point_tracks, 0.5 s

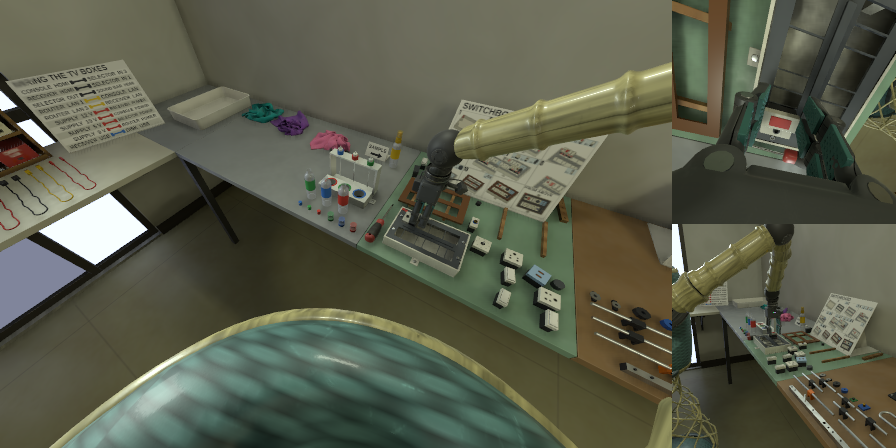R 268 -27 703, 3 64 77, -53 66 -53, 43. Base. Camera 602, 0 -63 -77
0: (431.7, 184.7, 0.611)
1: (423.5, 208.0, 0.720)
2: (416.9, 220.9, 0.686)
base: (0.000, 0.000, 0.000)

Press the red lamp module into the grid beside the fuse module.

0: (430.7, 189.6, 0.624)
1: (421.7, 212.6, 0.731)
2: (416.1, 223.4, 0.702)
